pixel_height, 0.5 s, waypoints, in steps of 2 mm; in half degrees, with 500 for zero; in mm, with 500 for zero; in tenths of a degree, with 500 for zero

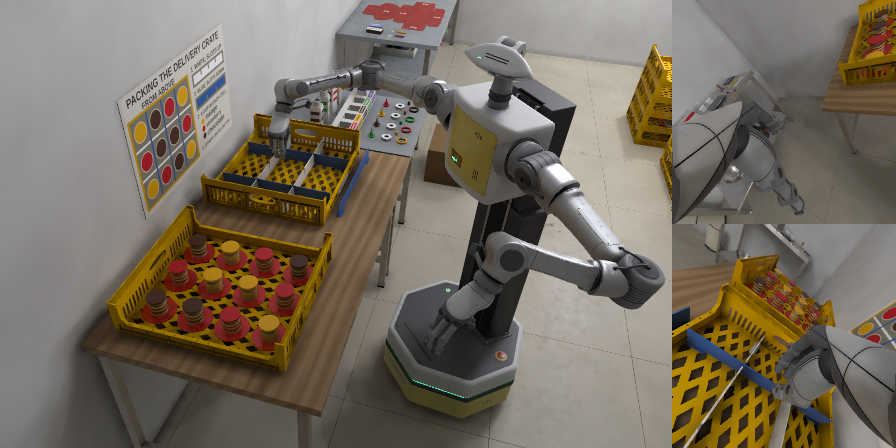R -175 1102 1771, -1 100 0, -28 -1 -96, 16, tips 16 35 134, 26 67 136, 7 67 136, -11 44 71. L 291 1001 836, 0 100 0, 84 0 55, 104, tips 9 10 133, 25 -112 135, 6 -113 135, -11 -113 131. Base. Camera 2032, 2 63 78, 100 -2 0

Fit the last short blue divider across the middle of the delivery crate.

R283146475500500499500t500500500i500500500m500500500r500500501 L450332515 B500500500
